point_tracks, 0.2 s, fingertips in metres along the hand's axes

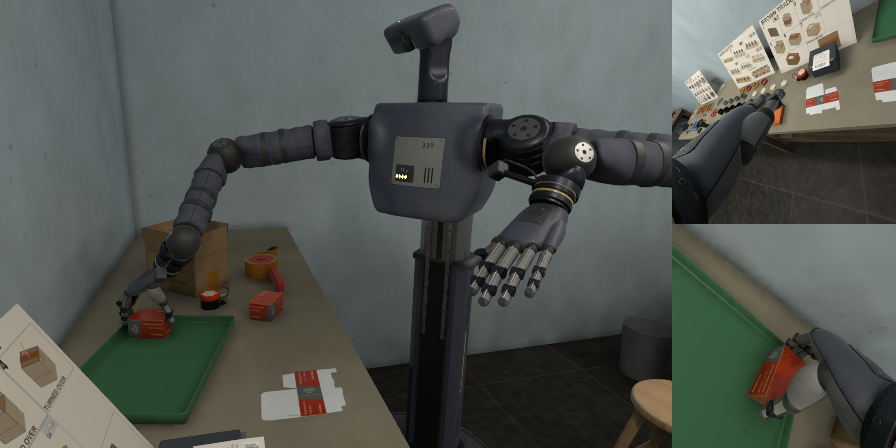R -437 221 1039, 0 91 41, -100 -1 2, 91, tips 15 -6 124, 21 99 126, 4 101 125, -13 101 122, -28 100 104. L 258 102 656, -5 98 21, 72 -11 69, 29, tips 56 -104 74, 27 -144 97, 5 -153 102, -17 -145 97, -40 -124 84. Base. Camera 1320, 1 -97 -25
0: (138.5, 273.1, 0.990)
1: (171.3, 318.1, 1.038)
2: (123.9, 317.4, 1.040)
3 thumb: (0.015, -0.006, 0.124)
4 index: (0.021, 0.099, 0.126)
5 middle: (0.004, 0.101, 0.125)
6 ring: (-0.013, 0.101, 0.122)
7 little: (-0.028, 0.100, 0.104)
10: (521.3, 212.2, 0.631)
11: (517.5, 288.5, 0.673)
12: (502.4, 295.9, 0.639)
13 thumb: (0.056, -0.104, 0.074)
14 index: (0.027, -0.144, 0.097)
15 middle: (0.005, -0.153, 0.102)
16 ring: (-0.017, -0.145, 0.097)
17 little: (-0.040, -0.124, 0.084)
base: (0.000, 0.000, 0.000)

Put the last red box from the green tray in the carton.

0: (138.5, 273.0, 0.991)
1: (167.5, 318.0, 1.039)
2: (127.8, 317.2, 1.041)
3 thumb: (0.015, 0.002, 0.125)
4 index: (0.021, 0.092, 0.125)
5 middle: (0.004, 0.091, 0.125)
6 ring: (-0.013, 0.092, 0.122)
7 little: (-0.028, 0.093, 0.108)
10: (521.4, 212.2, 0.631)
11: (517.6, 288.5, 0.673)
12: (502.4, 296.0, 0.639)
13 thumb: (0.055, -0.104, 0.074)
15 middle: (0.005, -0.154, 0.101)
